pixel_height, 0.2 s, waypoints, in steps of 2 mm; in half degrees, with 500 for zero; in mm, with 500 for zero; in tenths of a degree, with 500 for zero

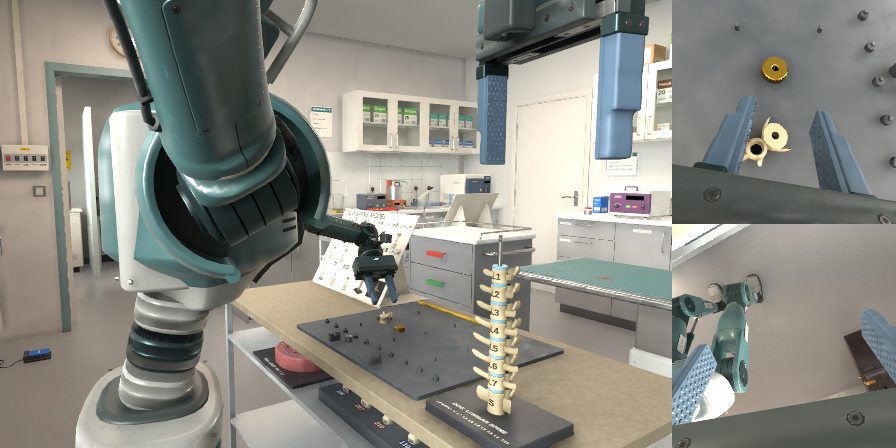R 156 -22 354, 0 100 0, 31 0 -95, 110. L 122 310 1177, 20 70 -68, -96 0 -28, 42. Base. Camera 1233, 0 10 100, 100 1 0

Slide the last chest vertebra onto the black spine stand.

R543145628 L383303454500499500500 B500500500
